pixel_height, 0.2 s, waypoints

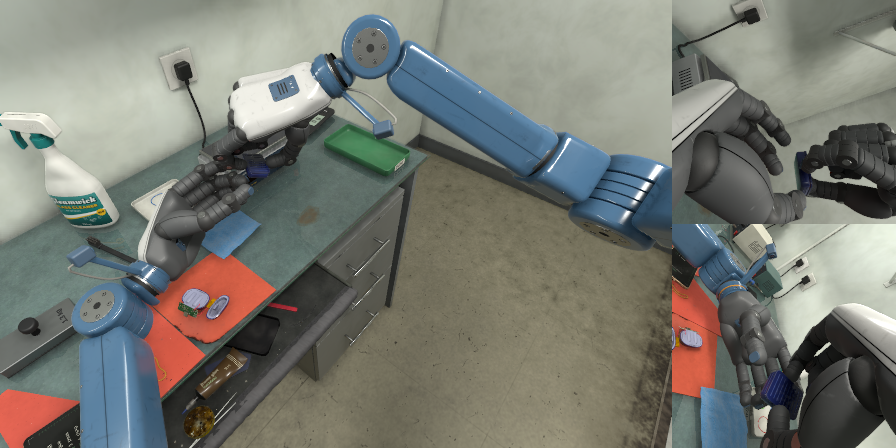R -146 401 521, -39 90 22, -86 -27 -43, 18, tips 24 39 154, 24 92 156, 9 64 89, -14 60 80, -31 59 72. L -172 411 491, 86 -29 41, 40 -11 -91, 45, tips 19 -36 176, 31 -118 178, 6 -86 176, -18 -98 172, -39 -102 155. Camera 611, 0 72 69, 100 0 0

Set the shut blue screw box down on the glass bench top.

R269161204499502501485t501507499i501493498m500500500r499501499l501499500 L225186195499500501526t502514501i499491500m500477502r500486500l500488500
